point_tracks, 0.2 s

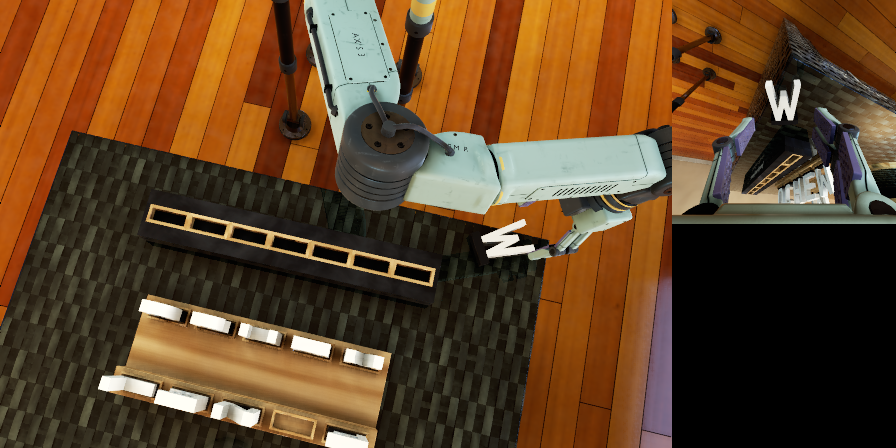R 312 3 950, -39 32 86, 23 94 -25, 74. Base. Camera 1745, 1 -24 -97
0: (594.2, 197.4, 0.847)
1: (526.5, 196.9, 0.962)
2: (545.0, 253.7, 0.938)
base: (0.000, 0.000, 0.000)

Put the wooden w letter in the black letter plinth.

0: (593.2, 199.2, 0.862)
1: (525.2, 198.8, 0.976)
2: (544.0, 254.7, 0.953)
